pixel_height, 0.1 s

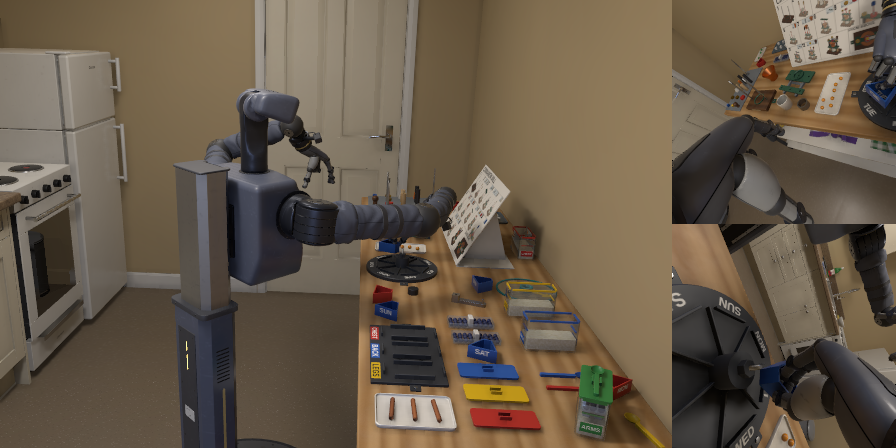R 222 669 1977, -20 88 43, -96 -9 -27, 0, tips 15 41 124, 24 54 125, 6 55 125, -11 43 56, -22 42 51. L -45 490 2056, 0 100 0, -72 0 -69, 96, tips 15 12 123, 23 -106 124, 6 -106 125, -10 -40 66, -21 -39 60. Base. Camera 744, 1 29 96, 100 -3 0

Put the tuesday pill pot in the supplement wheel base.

R397242074500501500500t502513495i498493497m499494497r500500500l501499501 L318181254t500500500i499500500m500500500r500500500l500500500 B500500500
